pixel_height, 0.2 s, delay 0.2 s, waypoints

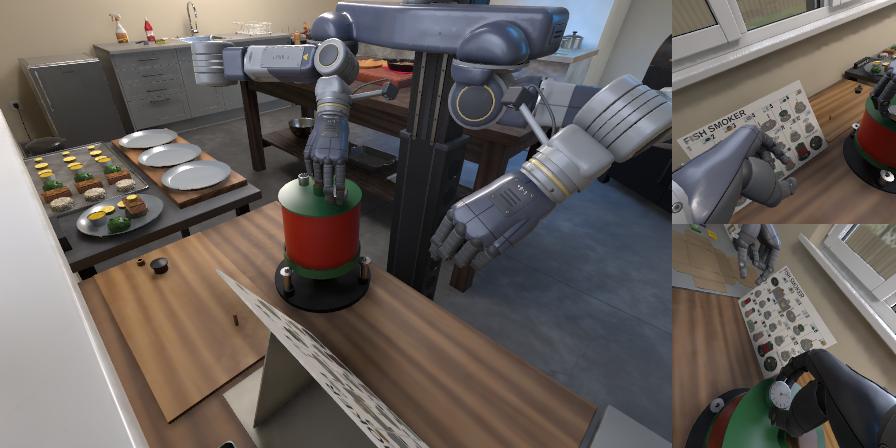R 1 323 588, 0 100 1, -14 1 -99, 32, tips 15 21 124, 24 69 125, 6 68 125, -10 41 59, -21 40 53. L 156 300 382, -19 93 32, 86 0 51, 10, tips 15 -29 125, 16 -65 126, 6 -43 74, -10 -40 66, -22 -39 60. Base. Camera 582, 0 56 83, 100 0 0

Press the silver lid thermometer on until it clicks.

R336191258501500500486t501516497i499493498m500493498r500501498l500501498 L448247282500500500501t500500500i500500500m500500500r500500500l500499498 B499499500
